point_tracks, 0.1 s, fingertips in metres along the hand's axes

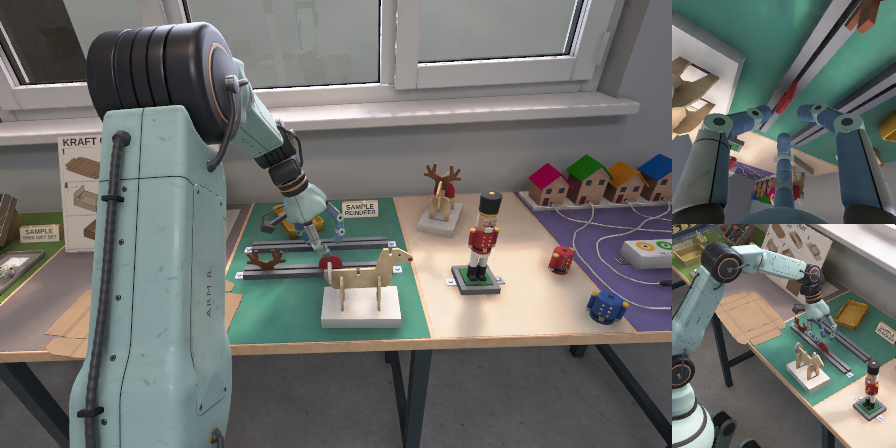R -20 46 797, 40 77 49, 1 -54 84, 35, tips 0 -25 147, 22 13 146, -23 13 147. Base. Camera 537, -5 -85 -53
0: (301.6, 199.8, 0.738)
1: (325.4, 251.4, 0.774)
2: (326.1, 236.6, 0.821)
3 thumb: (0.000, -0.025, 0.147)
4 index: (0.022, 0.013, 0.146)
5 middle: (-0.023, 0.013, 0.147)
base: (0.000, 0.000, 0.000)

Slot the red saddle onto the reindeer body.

0: (302.5, 206.4, 0.747)
1: (326.1, 255.9, 0.786)
2: (326.6, 243.2, 0.826)
3 thumb: (0.000, -0.020, 0.147)
4 index: (0.019, 0.011, 0.146)
5 middle: (-0.018, 0.010, 0.147)
